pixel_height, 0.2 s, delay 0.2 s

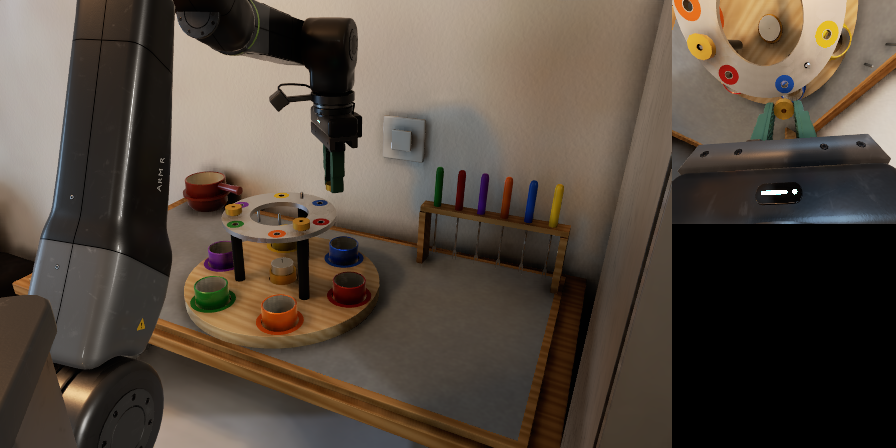R -6 317 852, 0 100 0, -30 0 95, 25. Base. Camera 511, 0 42 91, 100 1 0

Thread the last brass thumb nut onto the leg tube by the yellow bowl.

R304171205500429500496 B500500500
